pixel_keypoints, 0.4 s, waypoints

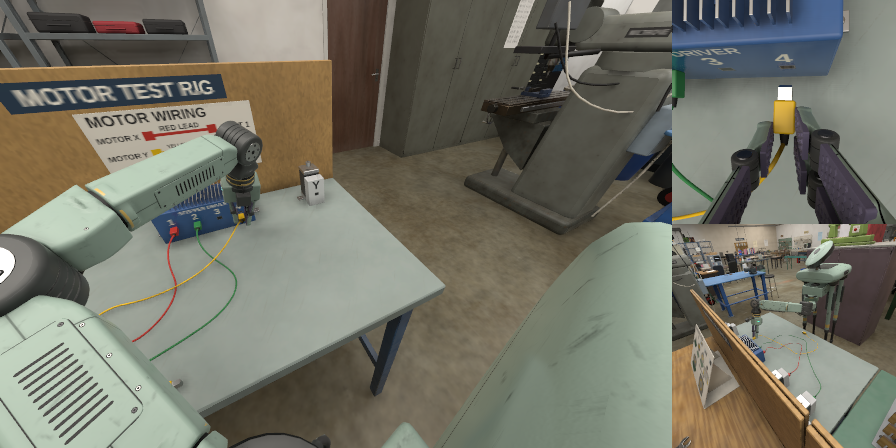R -271 -21 654, -29 59 75, 88 -14 45, 17. Base. Camera 1340, 0 -78 -62

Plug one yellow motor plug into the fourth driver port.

R405445521403489525409487513
